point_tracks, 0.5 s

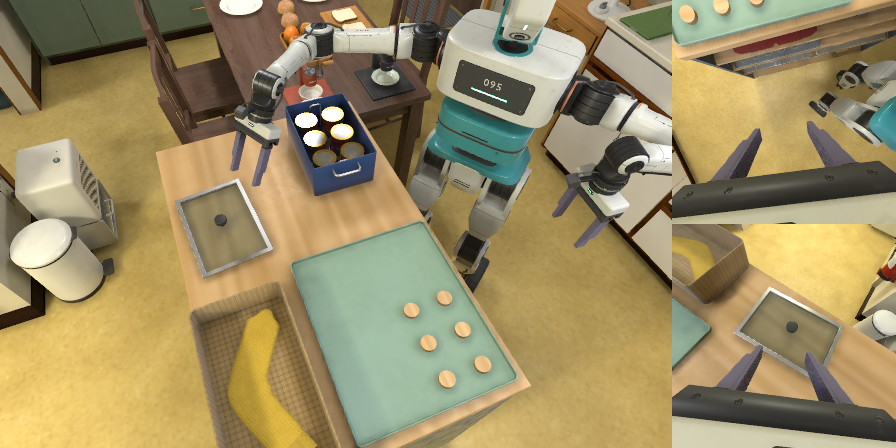R -253 -140 1210, -31 81 50, -76 -53 38, 78. L 584 9 1082, 0 57 82, -29 -79 55, 84. Base. Camera 1068, 0 -57 -82
0: (254.1, 133.9, 1.150)
1: (256.7, 181.5, 1.191)
2: (232.9, 164.6, 1.229)
10: (591.8, 196.8, 0.984)
11: (556.5, 210.5, 1.111)
12: (580.7, 243.4, 1.054)
base: (0.000, 0.000, 0.000)

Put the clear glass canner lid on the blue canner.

0: (233.0, 172.4, 1.138)
1: (219.3, 215.5, 1.180)
2: (213.3, 189.3, 1.234)
10: (591.8, 196.9, 0.984)
11: (556.4, 210.5, 1.111)
12: (580.7, 243.4, 1.054)
